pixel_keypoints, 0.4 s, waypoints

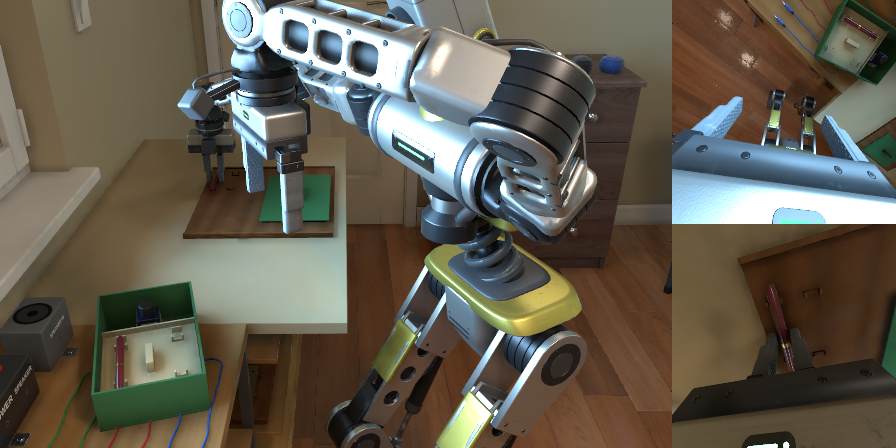R -308 -121 1697, 1 89 46, 100 0 -2, 20. L -73 -28 770, 1 89 46, -43 -41 80, 110. Base. Camera 698, -2 -89 -46

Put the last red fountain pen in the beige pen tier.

R374354496375422496383422496 L430312500 B500500500
